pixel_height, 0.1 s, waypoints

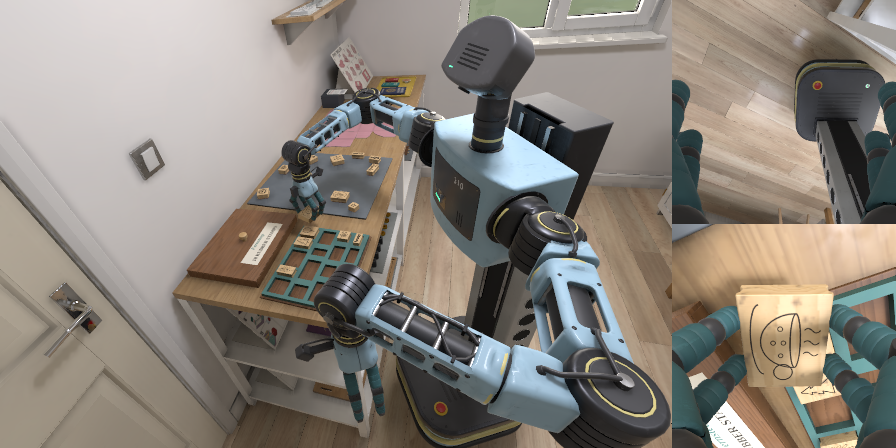R -177 695 920, 1 100 1, 78 0 -63, 49, tips 18 -32 131, 19 33 131, -19 33 131, -19 -32 131. L -33 596 296, 0 100 0, -22 0 98, 112, tips 19 66 131, 19 -66 131, -19 -66 131, -19 66 131. Base. Camera 777, -8 64 77, 99 12 0

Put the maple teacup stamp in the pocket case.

R294232082499474501485t500509498i500485497m500485497r500514497 L358372181500500500500 B500500500
